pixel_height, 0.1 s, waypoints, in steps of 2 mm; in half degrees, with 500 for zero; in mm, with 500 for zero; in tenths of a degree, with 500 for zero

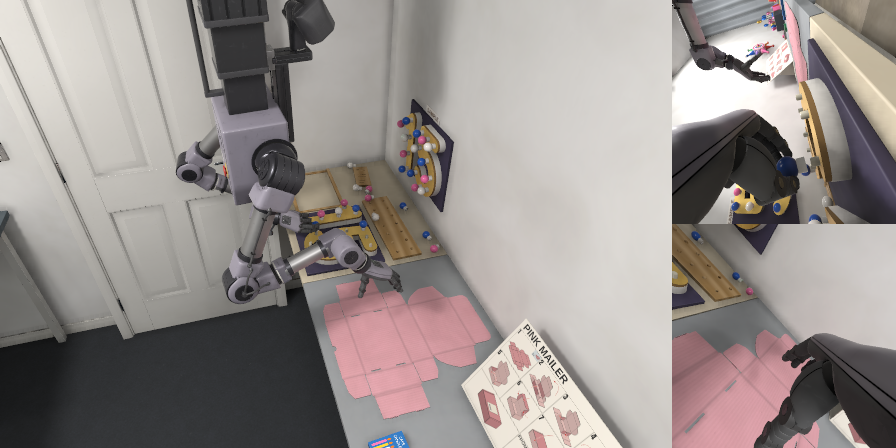R 114 1118 1042, 4 99 -11, 92 0 39, 96, tips 15 -12 123, 26 105 124, 5 106 125, -16 106 122, -40 102 103. L -107 1194 1461, 86 33 39, -48 26 84, 23, tips 15 -26 124, 22 -64 125, 5 -64 125, -12 -43 56, -28 -40 50. Base. Camera 2082, -1 63 78, 100 2 0

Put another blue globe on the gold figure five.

R377288483t500500500 L313225443506501504486t500486496i500506499m500507498r500500500l500500500 B500500500
